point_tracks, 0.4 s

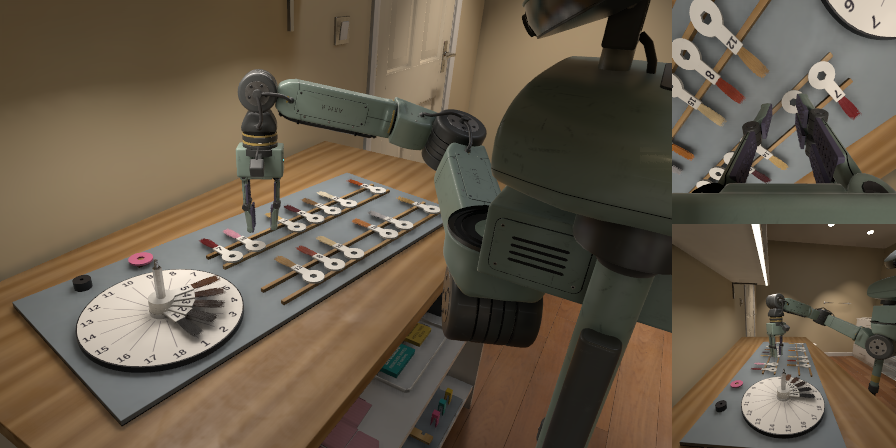R -143 -8 975, -3 92 39, -100 -1 -5, 30. Base. Camera 518, 3 -89 -45
0: (259.8, 159.0, 0.928)
1: (274.6, 218.9, 0.976)
2: (248.6, 218.7, 0.974)
base: (0.000, 0.000, 0.000)

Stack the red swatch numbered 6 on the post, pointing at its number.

0: (289.6, 145.3, 1.028)
1: (302.4, 197.5, 1.089)
2: (281.9, 202.4, 1.063)
